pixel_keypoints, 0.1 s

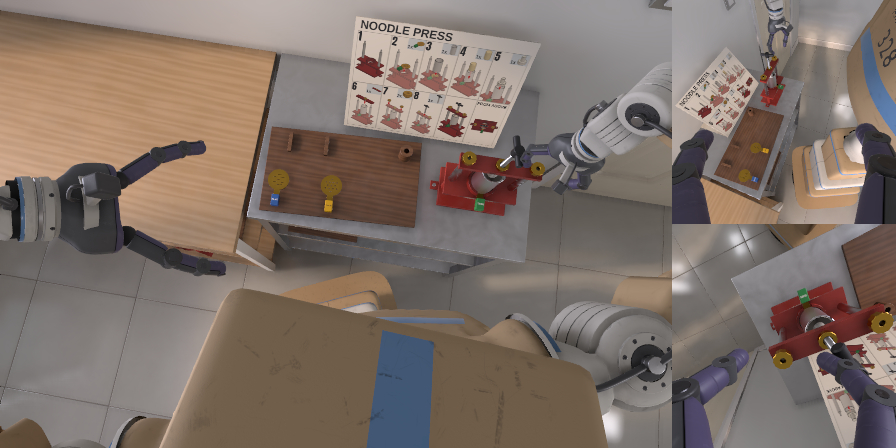R 416 -100 860, 0 19 98, -82 -56 11, 62, tips 0 -41 146, 0 38 147. L -155 -20 507, 75 -4 66, 21 96 -18, 126, tips 0 75 146, 0 -74 147. Base. Camera 1921, 0 -19 -98

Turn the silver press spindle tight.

R734395500719442500685412499t500500500i500499500 L252475501377563501358386501 B500500500
